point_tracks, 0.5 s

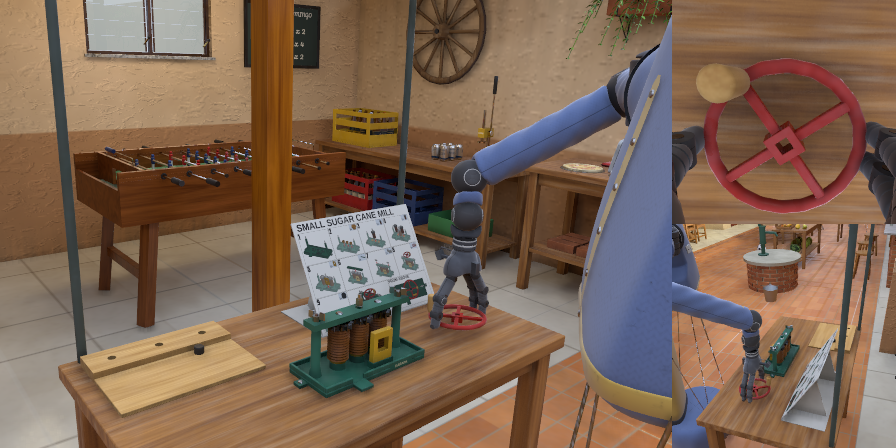R 317 233 1560, -4 96 27, 79 -14 60, 142, tips 0 -83 177, 15 81 179, -15 81 179. Base. Camera 685, 3 -96 -27
0: (460.8, 268.9, 1.527)
1: (435.1, 319.5, 1.512)
2: (476.7, 305.5, 1.608)
3: (0.000, -0.083, 0.177)
4: (0.015, 0.081, 0.179)
5: (-0.015, 0.081, 0.179)
base: (0.000, 0.000, 0.000)

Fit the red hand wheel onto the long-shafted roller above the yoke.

0: (450.8, 240.3, 1.480)
1: (418.4, 286.2, 1.501)
2: (474.2, 285.0, 1.523)
3: (0.000, -0.046, 0.181)
4: (0.015, 0.054, 0.183)
5: (-0.015, 0.053, 0.183)
